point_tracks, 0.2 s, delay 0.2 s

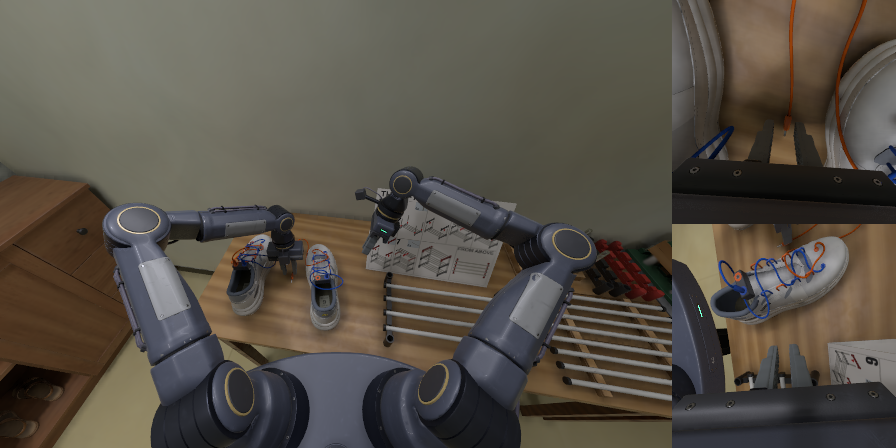R 90 70 656, -36 77 54, 18 -50 84, 13. L -163 164 790, 1 80 60, 100 -3 3, 24. Base. Head 0 49. Camera 1537, 0 -66 -75
0: (385.2, 214.9, 0.592)
1: (365.4, 250.5, 0.642)
2: (366.1, 243.8, 0.670)
10: (283.7, 244.3, 0.718)
11: (295.1, 269.3, 0.790)
12: (282.5, 269.8, 0.789)
base: (0.000, 0.000, 0.000)
head: (-0.001, 0.849)

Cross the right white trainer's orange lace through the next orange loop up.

0: (385.2, 214.8, 0.592)
1: (365.4, 250.4, 0.642)
2: (366.1, 243.8, 0.670)
10: (287.2, 247.5, 0.733)
11: (296.5, 272.2, 0.804)
12: (286.3, 271.9, 0.805)
head: (0.001, 0.849)
